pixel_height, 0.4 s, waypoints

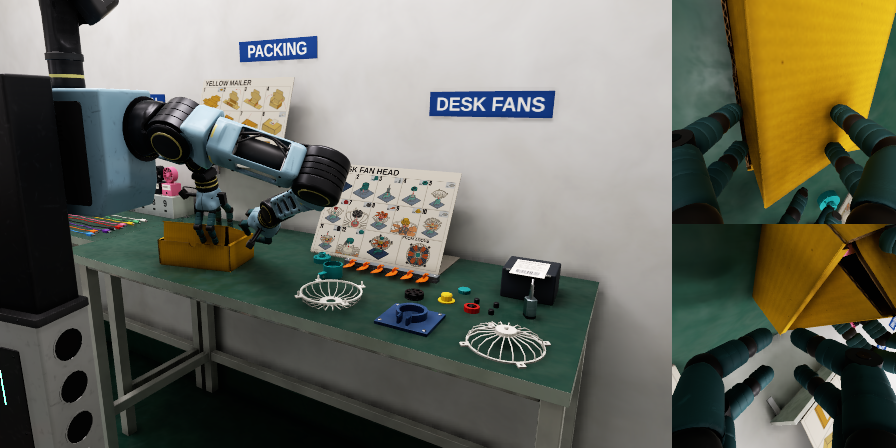R -224 347 1325, -39 45 80, -81 -59 -6, 14, tips 18 -17 131, 19 13 130, -19 17 131, -19 -17 131. L -335 352 1323, 7 97 24, 29 -25 93, 70, tips 18 45 131, 19 -41 131, -19 -40 132, -19 45 131. Base. Camera 455, 0 24 97, 100 0 0

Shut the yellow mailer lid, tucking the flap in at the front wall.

R260227115500499500504t500500500i500504501m500500500r500500500 L214237087485500505511t500504500i500494500m500493500r500505501 B500500500
